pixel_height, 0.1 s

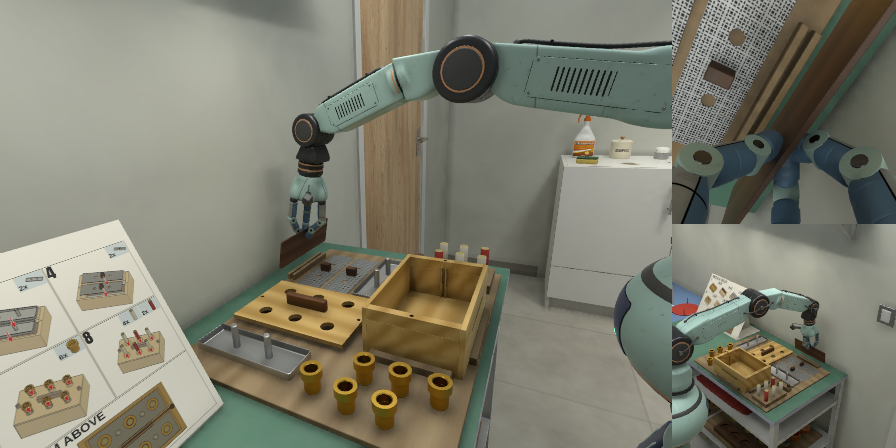R -91 290 872, -16 98 8, -87 -18 46, 0, tips 0 -9 147, 5 5 146, -5 4 146. Base. Camera 399, -2 30 95, 100 5 0

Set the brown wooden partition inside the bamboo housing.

R311221141499500499538t500530479i469481469m531481469 B500500500
